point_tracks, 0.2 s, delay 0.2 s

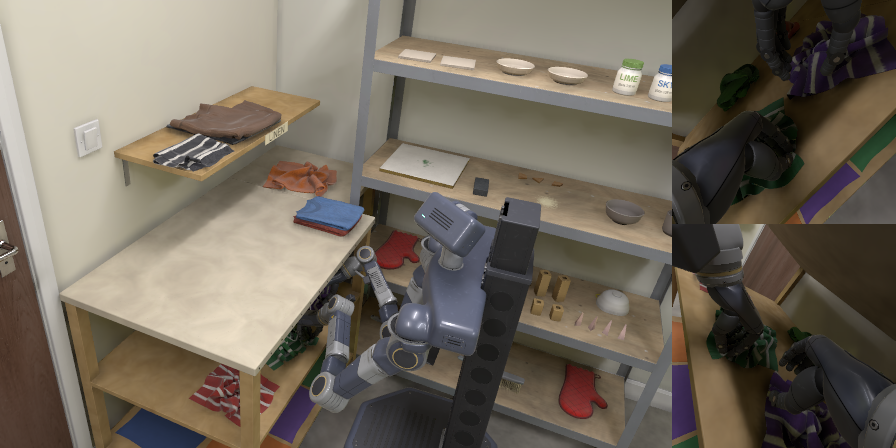R -64 278 2065, -42 84 33, -83 -21 -51, 41, tips 15 19 125, 21 75 126, 4 75 125, -13 75 122, -27 77 109. L -88 391 1999, -11 84 53, 78 40 -48, 0, tips 15 -41 123, 21 -54 125, 4 -54 124, -13 -50 122, -28 -52 109. Base. Camera 1837, 7 -86 -50
0: (331.2, 272.6, 2.025)
1: (324.3, 300.7, 2.080)
2: (310.2, 298.3, 2.049)
3: (0.015, 0.019, 0.125)
4: (0.021, 0.075, 0.126)
5: (0.004, 0.075, 0.125)
6: (-0.013, 0.075, 0.122)
7: (-0.027, 0.077, 0.109)
10: (313.2, 308.2, 1.936)
11: (312.3, 335.7, 1.995)
12: (308.0, 332.9, 2.004)
13: (0.015, -0.041, 0.123)
14: (0.021, -0.054, 0.125)
15: (0.004, -0.054, 0.124)
16: (-0.013, -0.050, 0.122)
17: (-0.028, -0.052, 0.109)
base: (0.000, 0.000, 0.000)

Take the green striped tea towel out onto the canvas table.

7: (-0.027, 0.076, 0.109)
10: (317.4, 307.2, 1.920)
11: (316.4, 334.9, 1.978)
12: (312.0, 332.1, 1.988)
13: (0.016, -0.047, 0.120)
14: (0.020, -0.049, 0.124)
15: (0.004, -0.053, 0.124)
16: (-0.013, -0.049, 0.122)
17: (-0.028, -0.051, 0.109)
